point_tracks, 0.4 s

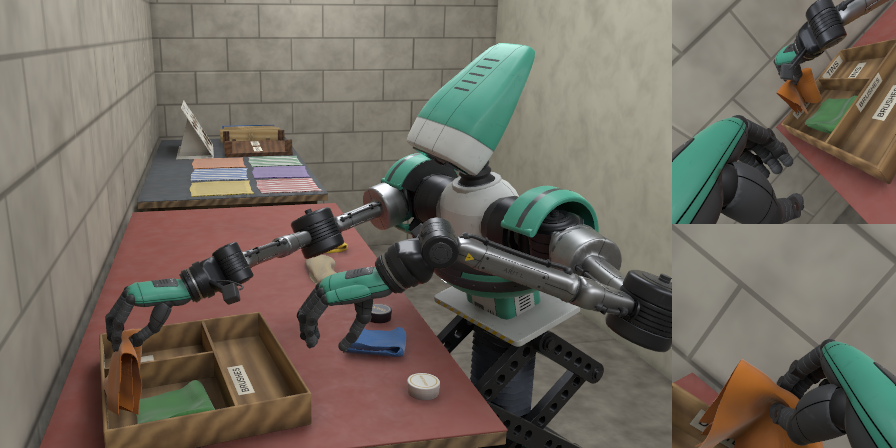R -351 198 1097, -50 86 2, -77 -43 -47, 0, tips 15 40 123, 21 55 125, 4 53 125, -13 50 122, -27 51 110. L -9 169 986, -26 92 30, 95 29 -6, 29, tips 15 -25 124, 21 -69 125, 4 -69 125, -12 -70 121, -28 -71 110. Base. Camera 641, 0 -96 -28
0: (158.1, 280.5, 1.094)
1: (127.5, 345.4, 1.102)
2: (116.3, 341.2, 1.092)
3: (0.015, 0.040, 0.123)
4: (0.021, 0.055, 0.125)
5: (0.004, 0.053, 0.125)
6: (-0.013, 0.050, 0.122)
7: (-0.027, 0.051, 0.110)
10: (350.8, 264.4, 0.950)
11: (344.9, 342.2, 0.985)
12: (313.1, 332.0, 0.988)
13: (0.015, -0.025, 0.124)
14: (0.021, -0.069, 0.125)
15: (0.004, -0.069, 0.125)
16: (-0.012, -0.070, 0.121)
17: (-0.028, -0.071, 0.110)
base: (0.000, 0.000, 0.000)

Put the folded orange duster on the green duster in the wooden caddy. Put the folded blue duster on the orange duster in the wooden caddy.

0: (156.8, 284.0, 1.094)
1: (125.5, 348.8, 1.101)
2: (114.4, 344.4, 1.092)
3: (0.017, 0.058, 0.115)
4: (0.020, 0.044, 0.121)
5: (0.005, 0.047, 0.122)
6: (-0.013, 0.050, 0.121)
10: (350.9, 264.4, 0.950)
11: (345.1, 342.2, 0.985)
12: (313.1, 332.0, 0.988)
14: (0.021, -0.068, 0.125)
